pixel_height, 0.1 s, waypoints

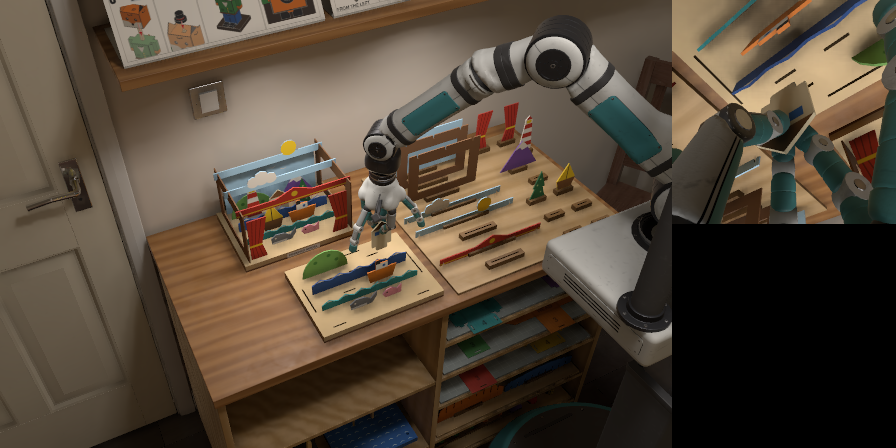R 70 1079 1219, 0 100 3, -43 -3 90, 1, tips 0 -7 145, 89 -29 145, 6 7 147, -6 7 147, -89 -29 145. Base. Camera 1213, -2 66 75, 100 3 0

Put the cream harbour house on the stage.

R356241108496500500499t500507496i500500500m493492494r506492494l500500500 B500500500
